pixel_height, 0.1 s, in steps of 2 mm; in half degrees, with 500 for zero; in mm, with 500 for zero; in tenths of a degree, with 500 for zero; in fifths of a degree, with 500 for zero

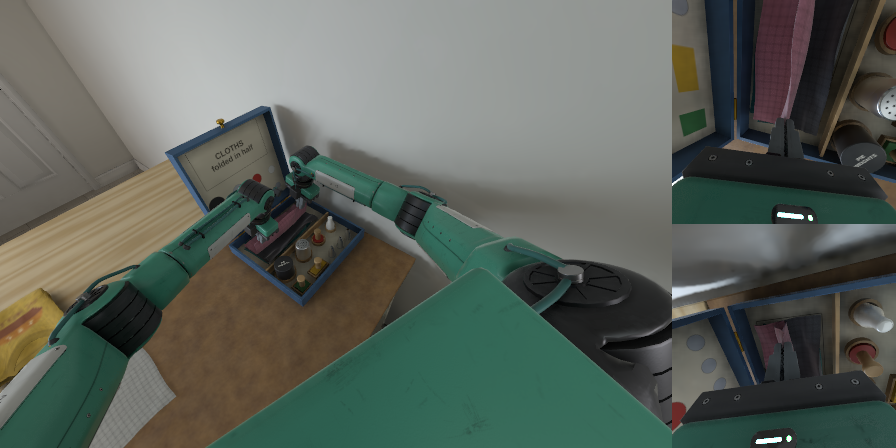R -126 656 665, -17 98 12, 78 21 -59, 2. L -238 657 514, -16 98 12, 78 20 -60, 2. Base. Head -31 49. Camera 1518, 0 75 66, 100 0 0

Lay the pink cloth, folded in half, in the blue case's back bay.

R302207426499500498498 L264241425499500498498 B500500500
